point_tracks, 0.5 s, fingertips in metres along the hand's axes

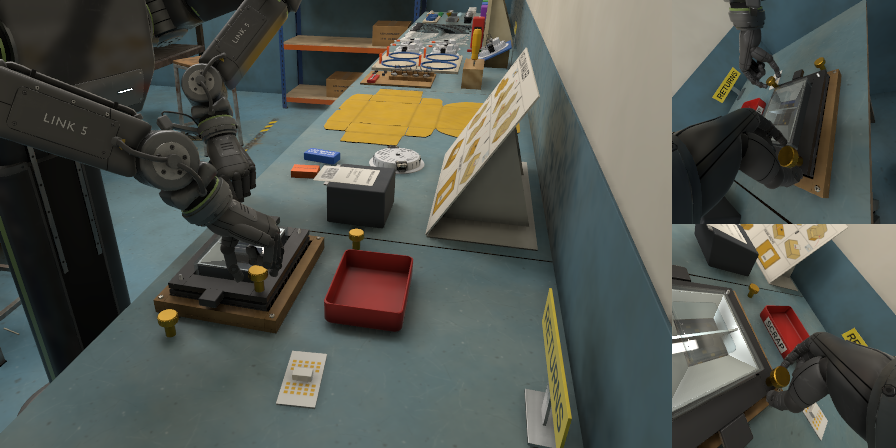R -109 65 720, -1 88 47, 97 -11 23, 21, tips 12 17 104, 13 63 105, 5 37 61, -8 34 53, -18 33 48. L -180 -28 893, 1 88 48, -51 -41 76, 22, tips 13 -15 104, 12 -64 106, 5 -37 61, -9 -34 53, -19 -34 48. Base. Camera 473, -1 -88 -47
0: (248.8, 190.3, 0.663)
1: (239.8, 272.8, 0.715)
2: (270.0, 268.8, 0.725)
3 thumb: (0.012, 0.017, 0.104)
4 index: (0.013, 0.063, 0.105)
5 middle: (0.005, 0.037, 0.061)
6 ring: (-0.008, 0.034, 0.053)
7 little: (-0.018, 0.033, 0.048)
10: (220.3, 138.1, 0.836)
11: (223.8, 201.5, 0.909)
12: (232.6, 211.1, 0.877)
13 thumb: (0.013, -0.015, 0.104)
14 index: (0.012, -0.064, 0.106)
15 middle: (0.005, -0.037, 0.061)
16 ring: (-0.009, -0.034, 0.053)
17 little: (-0.019, -0.034, 0.048)
base: (0.000, 0.000, 0.000)

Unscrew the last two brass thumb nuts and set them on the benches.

0: (248.4, 190.4, 0.662)
1: (244.1, 266.8, 0.728)
2: (268.3, 274.9, 0.710)
3 thumb: (0.012, 0.016, 0.104)
4 index: (0.012, 0.063, 0.105)
5 middle: (0.005, 0.036, 0.062)
6 ring: (-0.008, 0.034, 0.055)
7 little: (-0.018, 0.033, 0.049)
10: (220.6, 137.8, 0.836)
11: (233.2, 200.7, 0.911)
12: (223.1, 211.5, 0.875)
14 index: (0.012, -0.064, 0.105)
15 middle: (0.006, -0.037, 0.062)
16 ring: (-0.008, -0.034, 0.055)
17 little: (-0.018, -0.034, 0.050)
